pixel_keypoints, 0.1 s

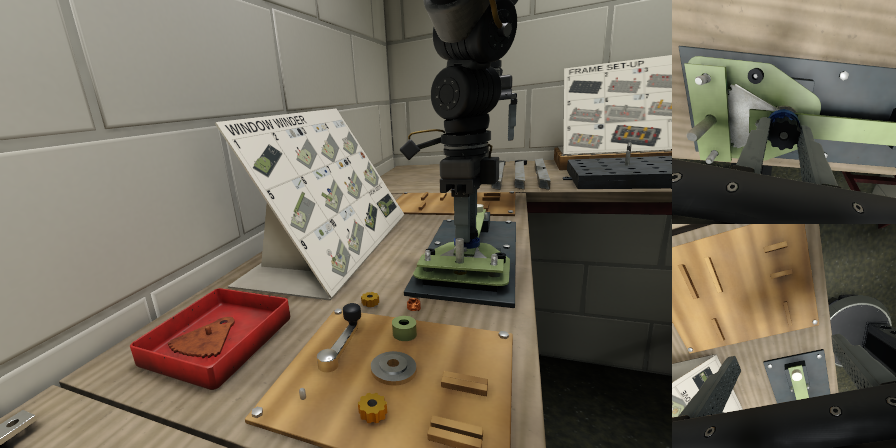R 324 -193 830, 10 95 29, 90 3 -43, 100. L 207 10 598, 11 95 29, 53 -30 79, 31. Base. Camera 1126, -11 -95 -29

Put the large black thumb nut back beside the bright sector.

R645282500 L628394499633499506624517491 B500500500
